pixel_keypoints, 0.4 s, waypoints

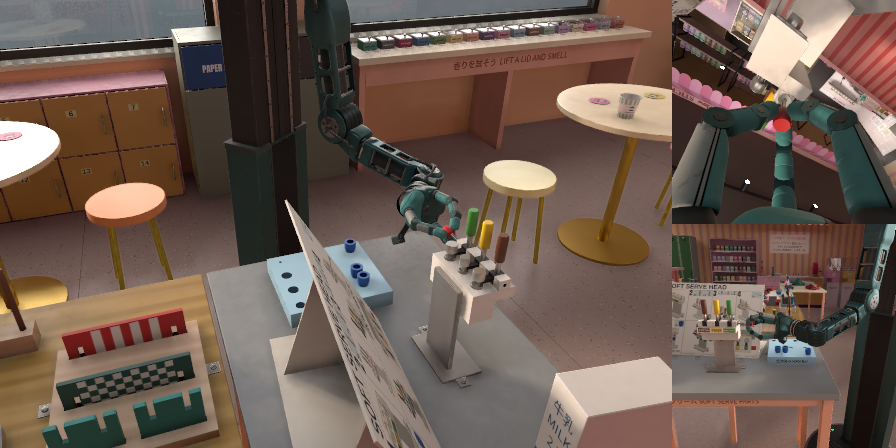R 218 15 1034, 31 46 -83, 95 -11 30, 11, tips 0 -15 151, 11 6 151, -13 7 151. Base. Camera 750, 0 -86 -52

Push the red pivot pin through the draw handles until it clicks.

R591481475613524474626522473t500521487i475485482m526483480 B500500500
